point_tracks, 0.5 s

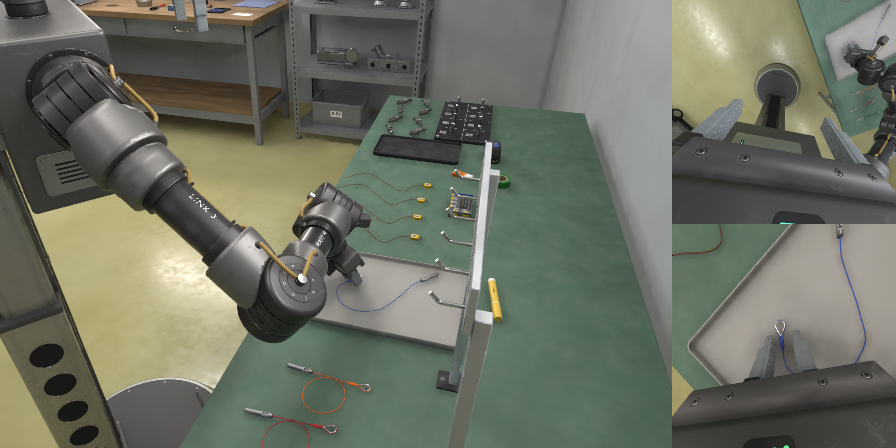R 35 116 1111, 35 58 74, 64 43 -64, 24. L -279 -393 961, 0 83 55, 54 47 -70, 110. Camera 735, 0 -83 -55
0: (331.4, 246.1, 1.022)
1: (344.3, 270.6, 1.125)
2: (357.3, 280.5, 1.096)
10: (178.7, -53.2, 0.894)
11: (201.6, 24.3, 0.915)
12: (178.8, 12.2, 1.006)

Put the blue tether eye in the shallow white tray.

0: (328.0, 238.7, 1.005)
1: (342.3, 261.6, 1.111)
2: (357.3, 272.8, 1.079)
10: (178.7, -53.2, 0.894)
11: (201.7, 24.3, 0.915)
12: (178.9, 12.2, 1.006)
